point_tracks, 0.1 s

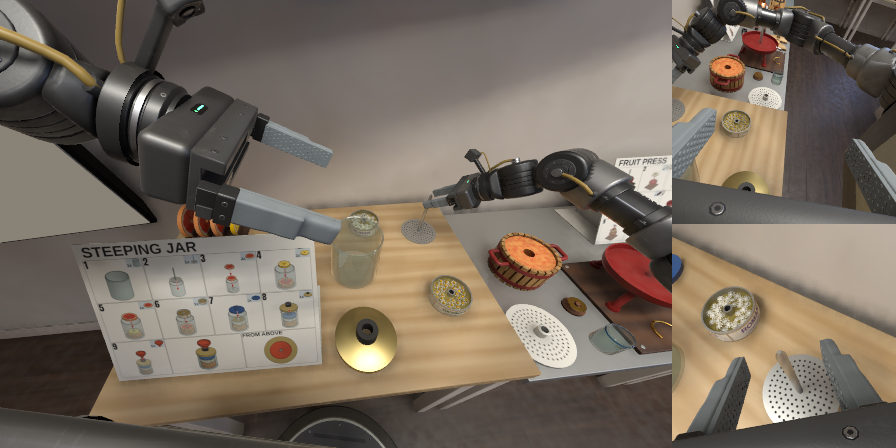R 283 -74 685, -59 11 80, 63 -55 55, 60. L -15 -37 221, 90 28 34, 6 67 -74, 110. Base. Head 5 45. Camera 580, 0 -70 -71
0: (476.0, 187.9, 0.589)
1: (426.1, 204.5, 0.663)
2: (437.4, 191.0, 0.707)
10: (176.2, 130.6, 0.181)
11: (321.0, 232.2, 0.174)
12: (318.7, 152.5, 0.269)
base: (0.000, 0.000, 0.000)
head: (0.091, 0.789)

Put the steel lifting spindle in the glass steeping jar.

0: (472.1, 189.1, 0.596)
1: (423.2, 205.2, 0.670)
2: (434.6, 191.8, 0.714)
10: (176.1, 130.7, 0.180)
11: (321.1, 232.4, 0.173)
12: (318.7, 152.6, 0.269)
base: (0.000, 0.000, -0.001)
